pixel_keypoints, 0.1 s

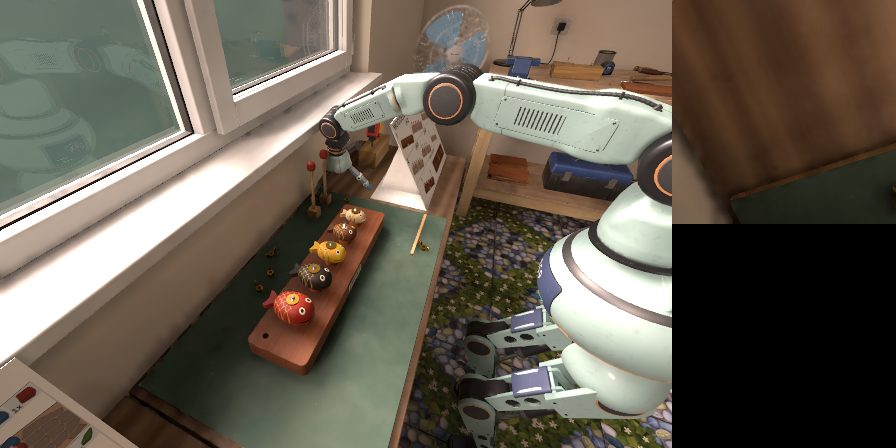R 11 -144 1077, 5 57 82, 18 80 -57, 142, tips 0 -108 127, 95 55 129, -97 56 127. Base. Camera 592, -1 -78 -63

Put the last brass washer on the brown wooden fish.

R500400501498414501507464502t500499500i500500500m501500501 B500500500
